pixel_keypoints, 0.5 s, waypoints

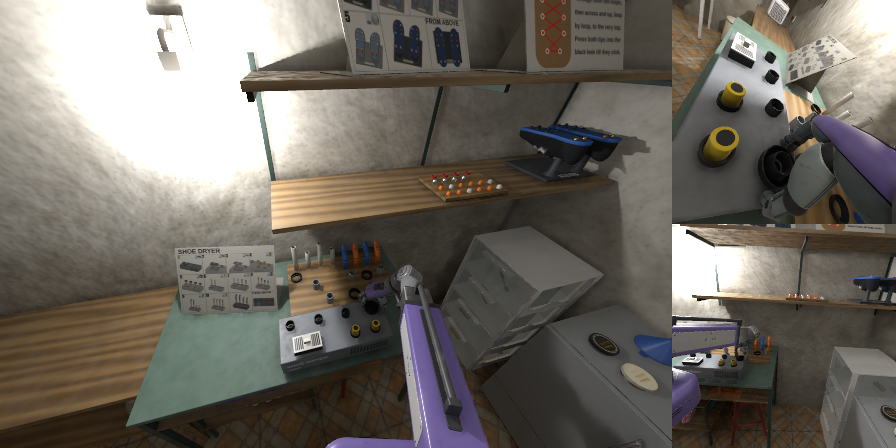R 147 336 917, 0 80 60, -96 -17 22, 67, tips 15 7 122, 23 89 123, 6 89 123, -8 31 77, -18 32 69. Base. Camera 922, 0 -80 -60

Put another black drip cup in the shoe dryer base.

R539576515547609513523600515t500494500i500505499m500506500r500500500l500500501 B500500500
